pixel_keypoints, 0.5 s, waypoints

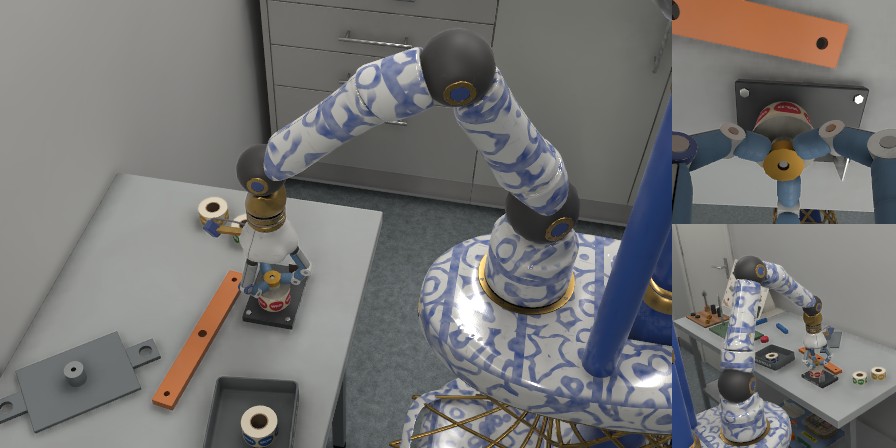R -105 97 1422, 1 69 72, 63 -56 54, 22, tips 0 -19 131, 17 6 131, -14 13 131. Base. Camera 1152, -1 -69 -73

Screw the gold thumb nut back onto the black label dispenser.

R431510499427597498445572500t500497500i502501501m499500500 B500500500
